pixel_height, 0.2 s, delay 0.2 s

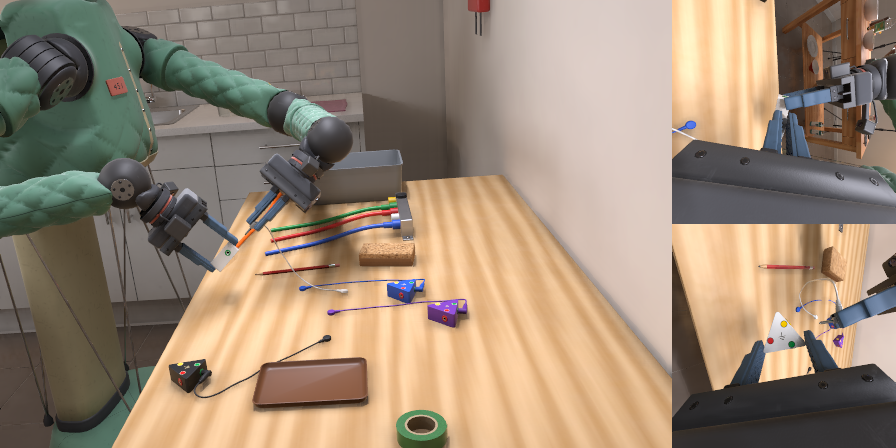R -248 423 1134, 67 72 15, 71 -69 15, 55. L -179 379 1162, -71 61 -35, -70 -65 28, 8. Camera 524, -3 32 95, 100 8 0

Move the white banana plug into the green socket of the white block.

R225251099472480501490 L259218150502506490492
